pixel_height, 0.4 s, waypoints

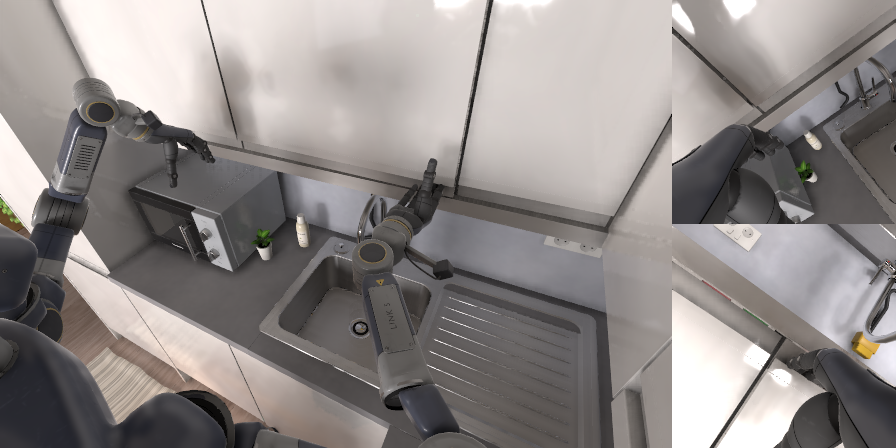R 171 354 574, 43 -65 62, 31 75 58, 96, tips 15 -12 123, 21 112 121, 4 115 124, -13 113 119, -28 104 102. L -373 394 727, 7 100 0, -49 4 -87, 96, tips 15 12 123, 21 -106 124, 4 -106 125, -13 -107 122, -28 -104 102. Camera 949, -4 63 78, 100 6 0

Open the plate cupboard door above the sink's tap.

R426183600507500496485t500500500i500471508m500469503r501473505 L189170556501500499500
